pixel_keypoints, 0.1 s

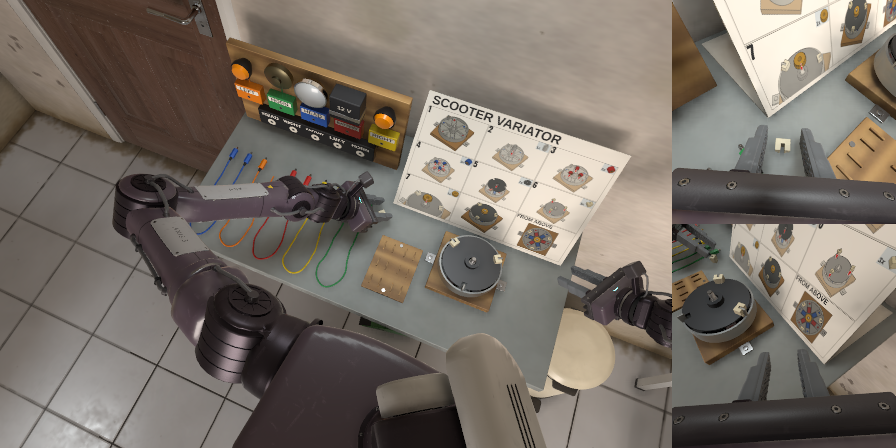R 491 111 1013, -43 -29 86, 82 -53 23, 29. L 112 -36 1166, 69 4 72, 36 85 -39, 35. Base. Camera 1093, -1 -41 -91

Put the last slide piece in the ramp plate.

L512475511550494510541465510 B500500500
